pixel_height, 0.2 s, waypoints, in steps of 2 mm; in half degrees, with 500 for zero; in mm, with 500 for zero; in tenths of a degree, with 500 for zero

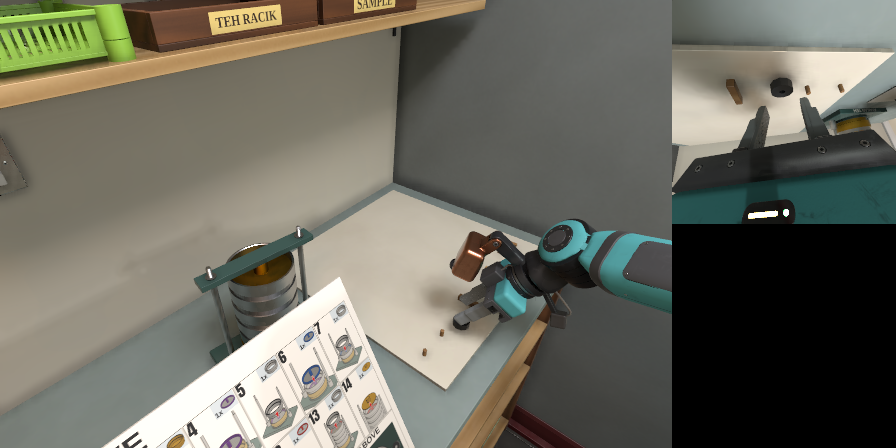R 229 550 521, -56 79 27, -43 0 -90, 44. Base. Camera 1407, -2 56 83, 100 3 0

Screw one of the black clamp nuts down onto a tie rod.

R464311423500483500500 B500500500
